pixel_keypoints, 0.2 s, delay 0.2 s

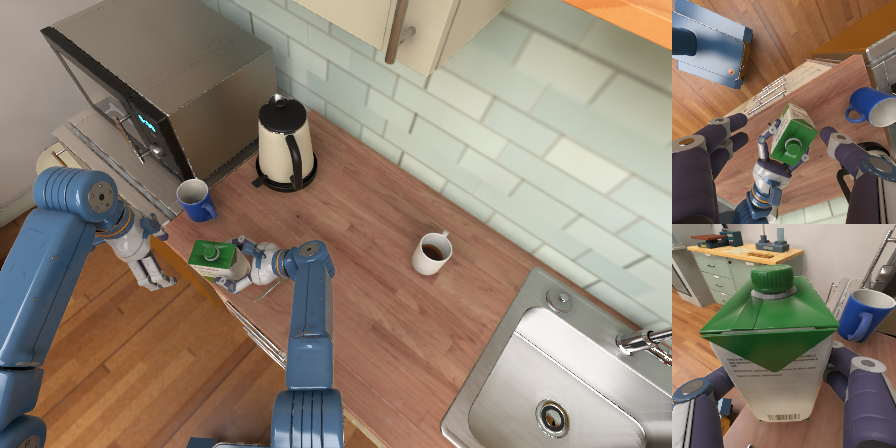R -254 92 847, -90 6 43, 15 -89 44, 54, tips 0 -39 145, 12 32 146, -12 32 146. L -330 64 702, 7 45 89, -25 -86 45, 80, tips 0 49 146, 12 -48 147, -12 -48 147. Camera 1830, 6 -48 -87

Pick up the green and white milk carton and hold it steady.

R406563495361595488365557481t500525494i500480495m500480495 L296508503333510504327587503t500500500i500500500m500500500
